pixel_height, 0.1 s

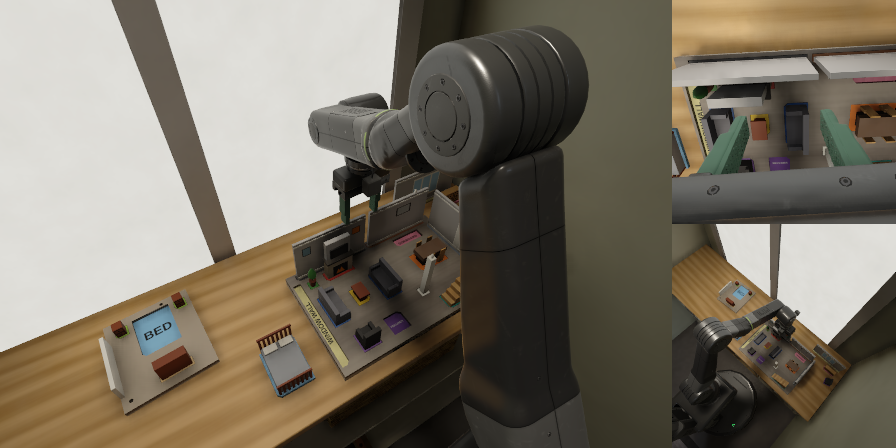R 43 540 589, -1 100 0, 84 1 54, 64. Base. Camera 731, -1 70 71, 100 2 0

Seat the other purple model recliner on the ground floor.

R385200191500495500500 B500500500
